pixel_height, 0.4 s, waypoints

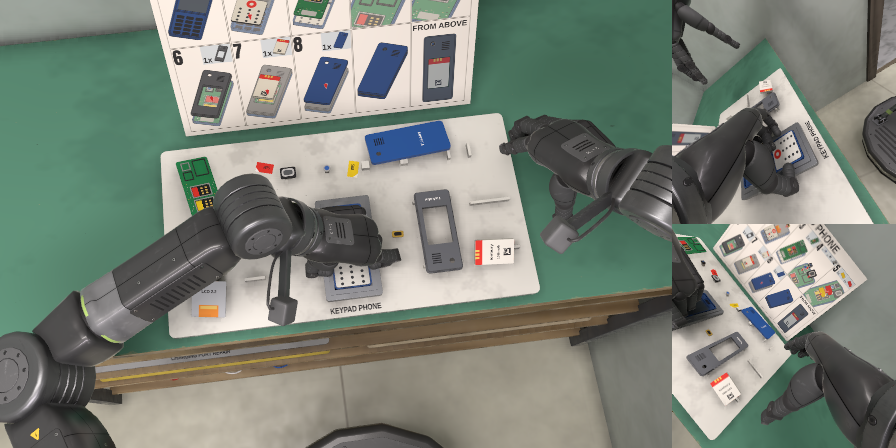R 240 763 291, 0 100 0, -46 0 89, 96, tips 15 -12 123, 21 106 124, 4 106 125, -13 107 122, -28 104 102. L 15 870 210, 1 100 -6, -99 1 -14, 29, tips 16 -16 107, 16 -78 108, 6 -43 74, -10 -41 64, -22 -40 59. Base. Camera 892, 0 95 30, 100 1 0

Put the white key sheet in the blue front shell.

R534183129500500501500t500500500 L350267028500499500501t500500500i500500500m500500500r500501501l500501501 B500500500
